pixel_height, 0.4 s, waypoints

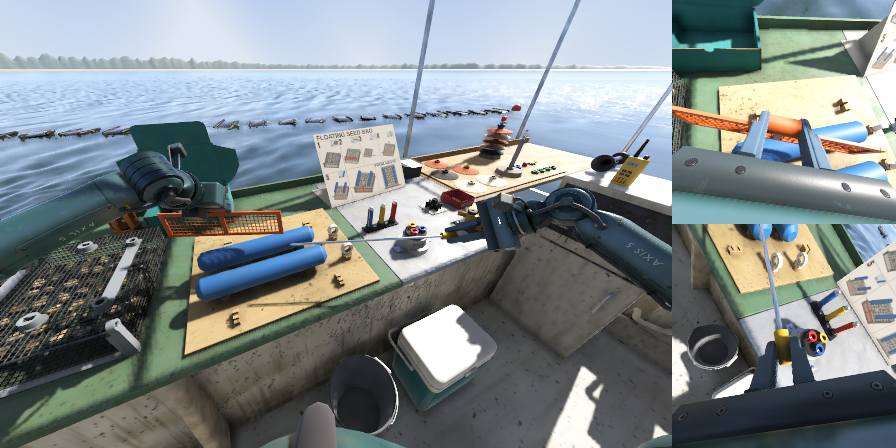R 285 336 436, -64 64 43, -6 -60 80, 16. L -291 280 476, -5 68 73, 100 1 6, 36. Base. Head -4 35. Camera 483, 0 57 82, 100 0 0

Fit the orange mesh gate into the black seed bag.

R451234147500500500484 L216206203500500500465 B472529533
